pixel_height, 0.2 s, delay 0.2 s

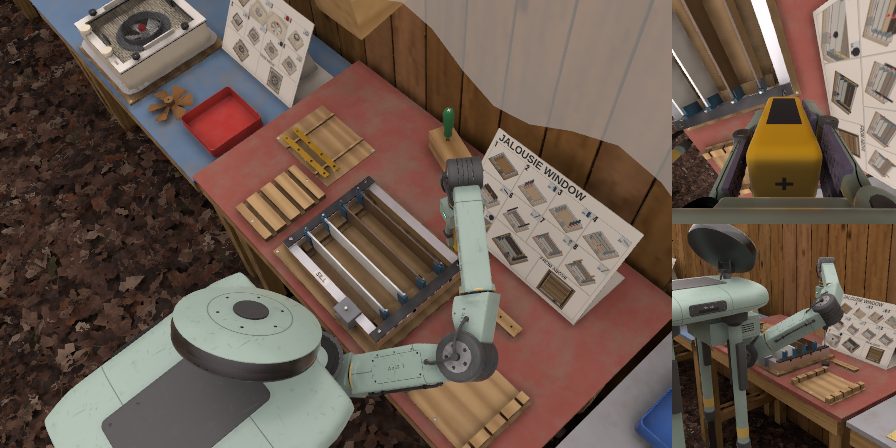R 131 1311 760, 1 100 0, 93 -1 36, 41. Base. Camera 1520, -11 85 52, 99 12 0

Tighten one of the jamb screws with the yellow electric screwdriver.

R460235203500501501490 B500500500
